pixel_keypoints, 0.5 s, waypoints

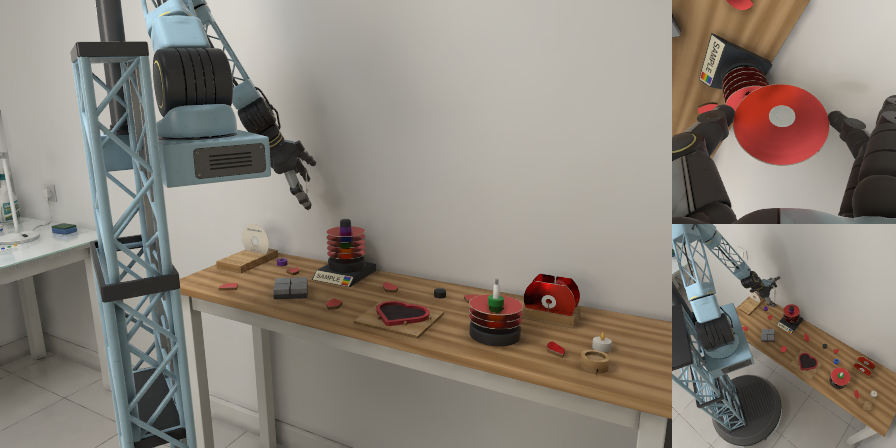R -93 -109 1728, 46 69 57, -5 -62 79, 116, tips 0 -73 176, 30 118 163, 0 66 178, -30 116 164. Camera 1403, -3 -97 -25

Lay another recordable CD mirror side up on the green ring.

R467415459483480470502433441t500503501i500502499m500496500r500500500
